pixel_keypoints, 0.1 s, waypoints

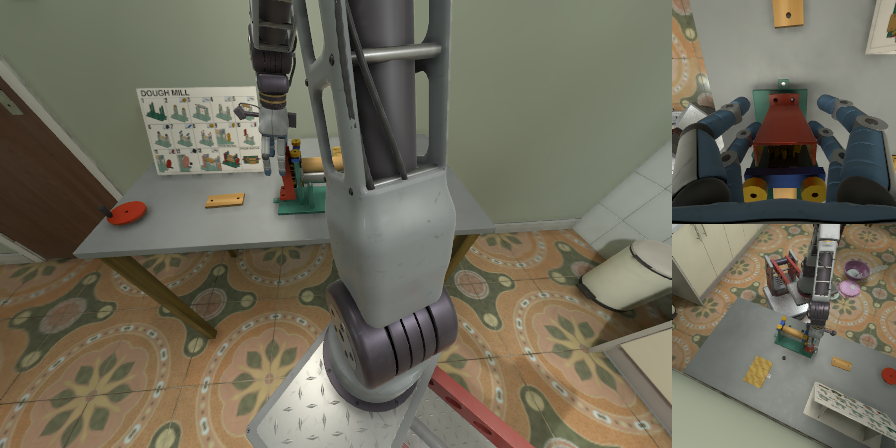R -166 -173 627, -14 69 71, -8 -73 68, 75, tips 18 -45 147, 18 45 147, -18 36 151, -18 -35 151. Base. Head -51 47. Camera 480, 0 -68 -73

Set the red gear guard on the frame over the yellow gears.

R439347512440427506443398514t500500500i500500500m500488498r500512499 B500500500 E501500
